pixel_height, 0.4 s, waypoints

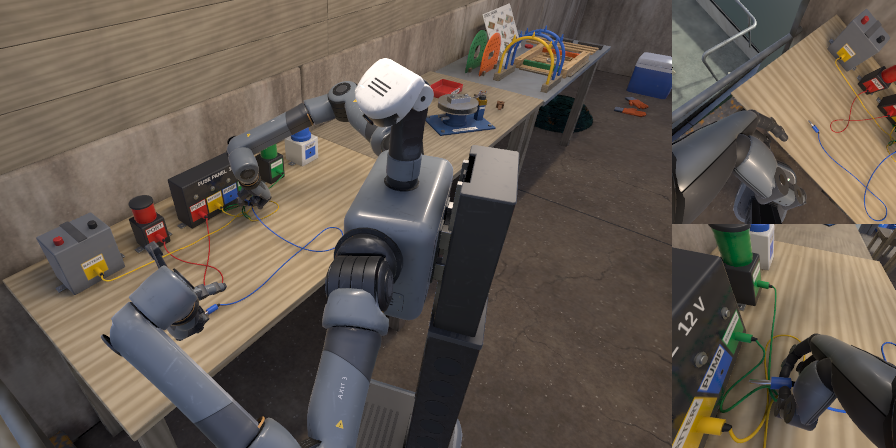R -286 845 1186, -50 86 8, 75 38 55, 2, tips 16 32 108, 25 57 109, 6 45 63, -14 43 56. L -254 658 593, 39 52 76, 66 -73 16, 48, tips 17 -2 124, 28 -90 125, 6 -44 75, -13 -40 66. Base. Camera 898, 0 61 79, 100 0 0

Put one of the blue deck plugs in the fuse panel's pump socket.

R246204052499503500498t503508496i499493496m500500500r500500500 L205302241499498499499t500499500i500500500m500500500r500500500 B500500500
